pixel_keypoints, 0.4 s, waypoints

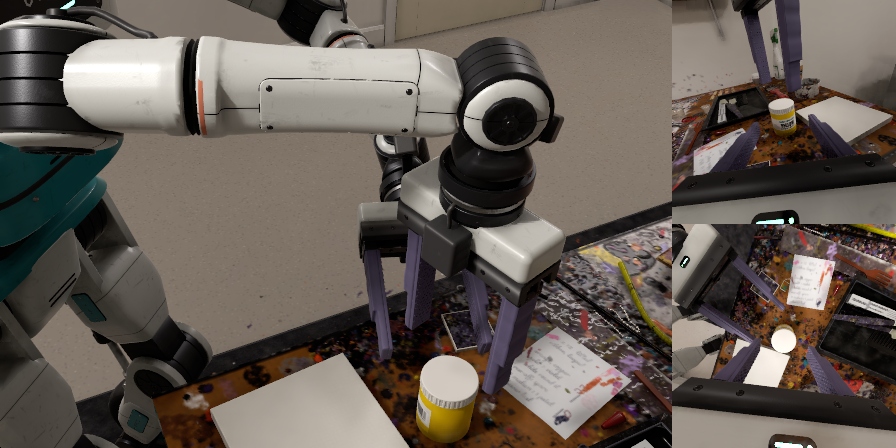R 108 108 667, -1 76 65, 64 50 -58, 85. L 101 120 757, 8 81 -58, -100 5 -7, 90. Camera 636, 1 -76 -65

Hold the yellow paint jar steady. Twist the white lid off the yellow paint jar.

R634534504581635499658728508 L581535499554683499640676498
